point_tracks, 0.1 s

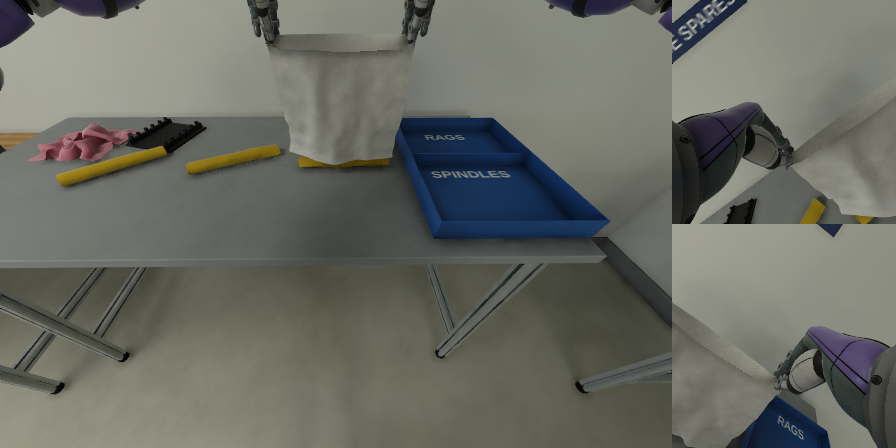R 140 -365 453, -4 38 93, -10 -92 37, 0, tips 15 38 126, 22 51 126, 4 49 126, -12 47 122. L -122 -363 451, 4 38 92, -10 92 -37, 0, tips 15 -39 125, 22 -52 126, 4 -50 126, -12 -47 122. Base. Head 0 46. Camera 1239, 0 -70 -72
0: (437.3, -65.5, 0.342)
1: (410.6, 32.6, 0.449)
2: (408.3, 26.0, 0.456)
3: (0.015, 0.038, 0.126)
4: (0.022, 0.051, 0.126)
5: (0.004, 0.049, 0.126)
6: (-0.012, 0.047, 0.122)
10: (245.8, -65.2, 0.340)
11: (269.1, 33.2, 0.448)
12: (271.2, 26.6, 0.455)
13: (0.015, -0.039, 0.125)
14: (0.022, -0.052, 0.126)
15: (0.004, -0.050, 0.126)
16: (-0.012, -0.047, 0.122)
base: (0.000, 0.000, 0.000)
head: (0.000, 0.800)

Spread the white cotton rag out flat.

0: (432.0, -62.4, 0.361)
1: (407.0, 29.3, 0.471)
2: (405.1, 22.5, 0.478)
3: (0.015, 0.051, 0.121)
4: (0.021, 0.043, 0.123)
5: (0.005, 0.045, 0.124)
6: (-0.012, 0.048, 0.122)
10: (250.0, -62.8, 0.360)
11: (272.2, 29.4, 0.469)
12: (274.1, 22.6, 0.476)
13: (0.016, -0.052, 0.121)
14: (0.020, -0.043, 0.123)
15: (0.004, -0.048, 0.124)
16: (-0.012, -0.048, 0.122)
head: (0.000, 0.798)
